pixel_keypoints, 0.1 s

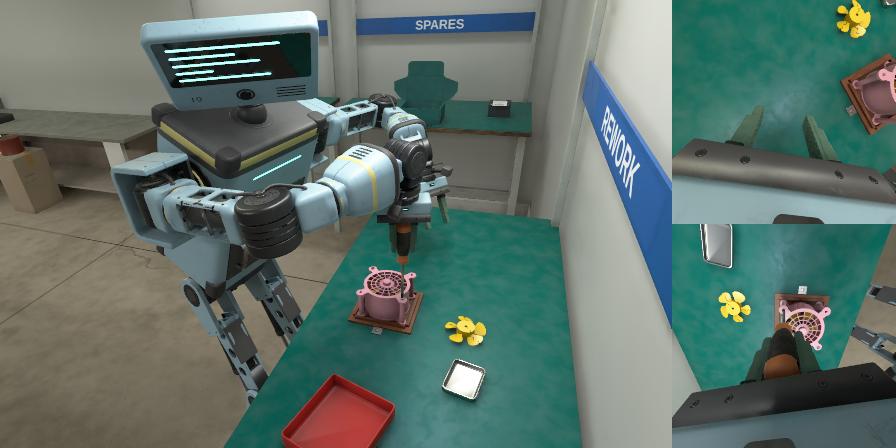R 149 49 969, 7 86 51, -99 2 11, 30. L 291 -6 1261, 27 96 4, -89 27 -38, 55. Base. Camera 751, -6 -87 -49

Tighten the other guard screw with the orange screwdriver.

R567458497569528503561531493 L588436500 B500500500
